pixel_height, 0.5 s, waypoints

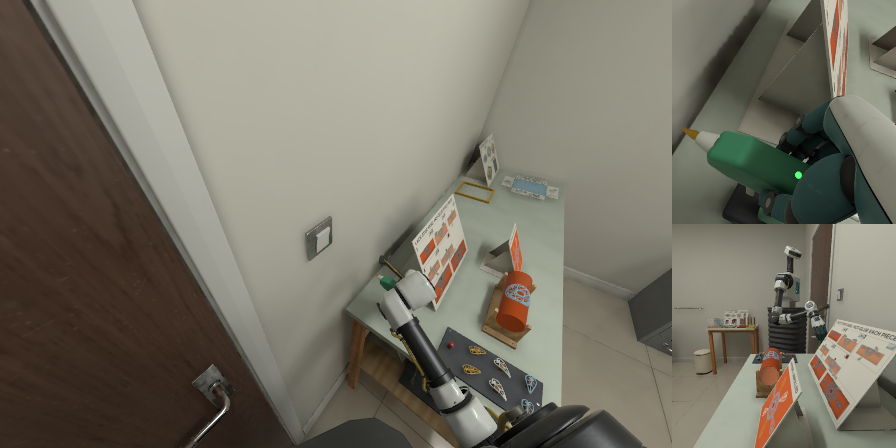R 204 624 456, -24 94 24, 70 0 72, 26, tips 16 25 124, 20 66 125, 3 66 125, -13 65 121, -28 63 109. Base. Camera 769, 0 61 79, 100 0 0

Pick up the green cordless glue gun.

R399284175501502500485t500528490i500484495m501494498r500497499l500498500 B500500500
